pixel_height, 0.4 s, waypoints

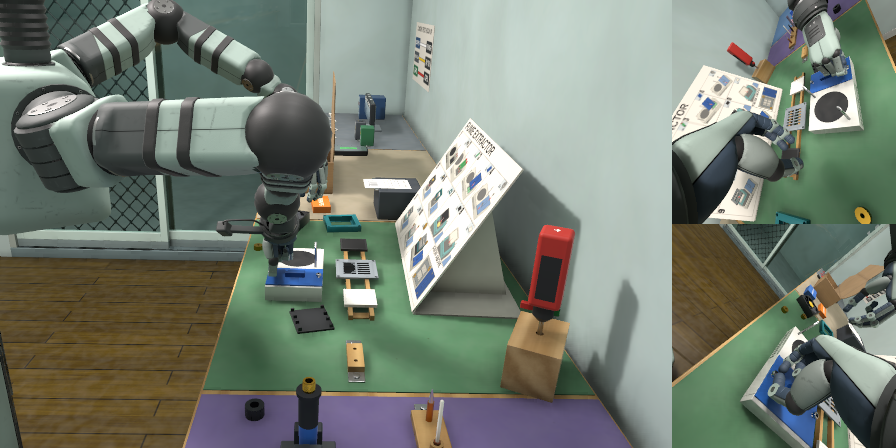R -97 459 923, -3 100 2, 1 -2 100, 0, tips 15 30 90, 16 45 91, 5 37 56, -8 35 50. L -48 369 1114, 0 100 0, -68 0 74, 20, tips 12 -23 105, 20 -55 106, 5 -56 105, -9 -34 56. Base. Camera 495, 1 36 93, 100 -3 0

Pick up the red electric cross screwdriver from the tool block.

R273272036500500500510t499494501i498510501m500500507r500499505 L306193126500500500501t500500499i500500499m500500500r500500500 B500500500
